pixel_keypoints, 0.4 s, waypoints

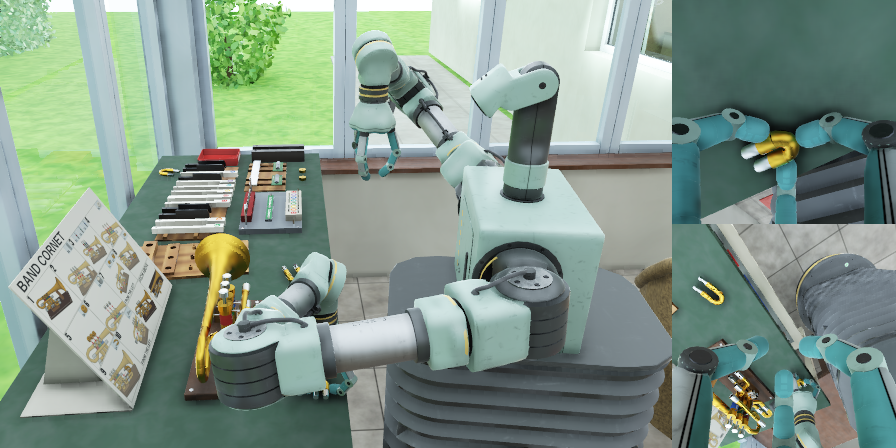R 75 -115 1225, 0 91 42, 53 36 -77, 31, tips 0 -24 147, 21 12 147, -20 12 147. L -28 308 1076, 0 90 43, 0 -43 90, 29, tips 0 20 130, 21 -10 131, -22 -10 131. Base. Camera 735, 0 -90 -43

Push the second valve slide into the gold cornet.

R536336500526412502542425498t500499500i501500500m500500500 L482656497484727491482744504t500500500i493501497m508501497
